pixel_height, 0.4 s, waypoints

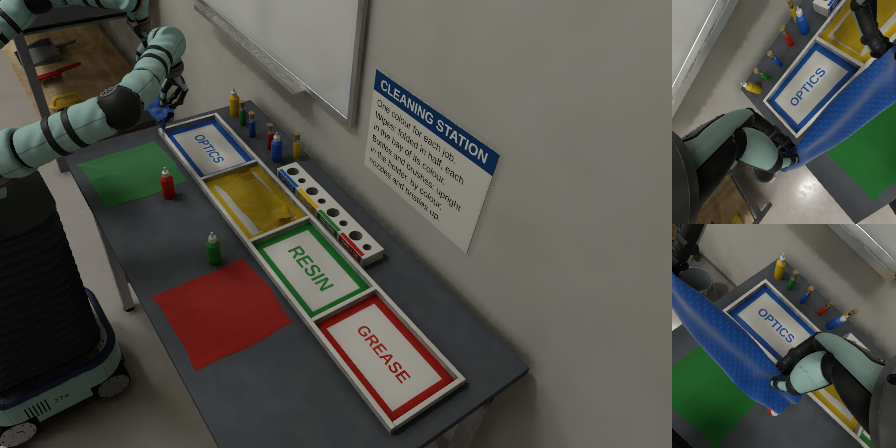R -421 816 1327, -54 83 -18, 63 53 56, 2, tips 12 32 105, 18 45 106, 4 47 105. L -517 785 1468, -47 84 -26, -68 -54 -51, 0, tips 13 -31 105, 18 -43 106, 3 -42 105. Base. Camera 1066, 5 68 73, 100 -7 0

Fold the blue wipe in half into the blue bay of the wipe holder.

R168109224525505497498t501502499i500498500m500499500 L144065283516502490500t500497499i500502499m500500500 B500500500
